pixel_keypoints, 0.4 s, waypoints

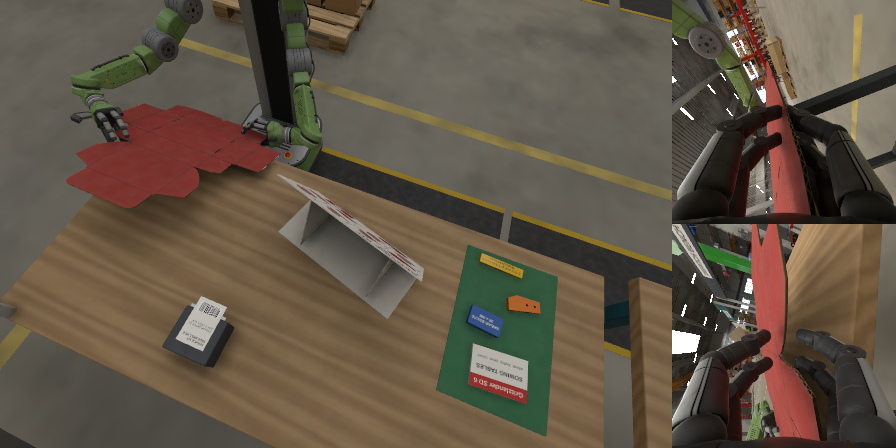R -704 -274 1043, 59 78 -19, -38 48 79, 27, tips 18 -22 146, 18 22 147, -18 22 147, -18 -22 146. L -345 -354 1236, -98 -11 14, 1 76 65, 0, tips 18 5 146, 18 -8 146, -18 -8 146, -18 5 145. Base. Camera 1716, 4 -45 -89

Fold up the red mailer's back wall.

R278340497294373501295384493t500505500i500494500m500499500r500504500 L440366500411366500410359500t500475484i500534478m500534478r500470481 B500500500
